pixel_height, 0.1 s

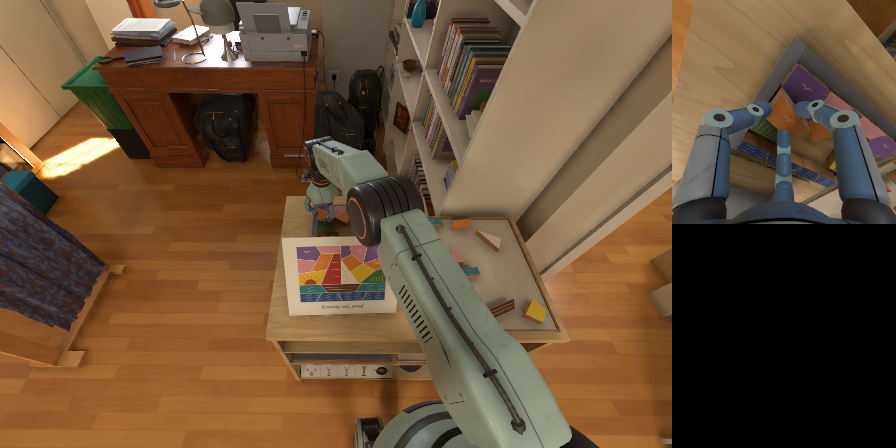R -42 736 604, 0 100 1, 100 0 9, 31, tips 0 -24 146, 20 11 147, -21 12 146. Base. Camera 798, 0 80 60, 100 0 0

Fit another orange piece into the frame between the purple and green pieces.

R323212060499499499485t500501500i497499499m504498498 B500500500
